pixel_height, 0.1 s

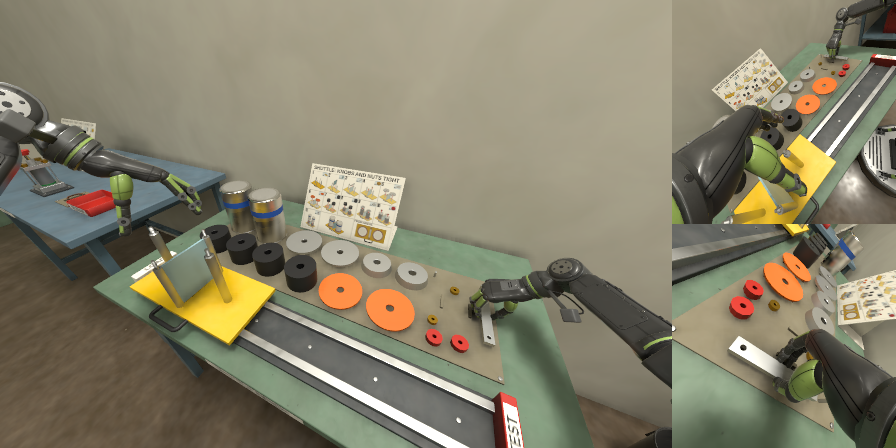R 438 586 388, -1 100 1, -92 -1 39, 20, tips 15 30 124, 24 65 125, 6 66 125, -9 41 58, -21 40 53. L -335 237 363, 15 97 -19, -77 -1 -64, 96, tips 15 12 123, 21 -106 124, 4 -106 125, -13 -107 122, -28 -104 102. Base. Head 0 34. Camera 611, 0 57 82, 100 0 0

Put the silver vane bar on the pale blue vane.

R485308054500500500485t502525491i498487496m500488495r499501498l500500500 L162218374500500500500 B500500500 E501500
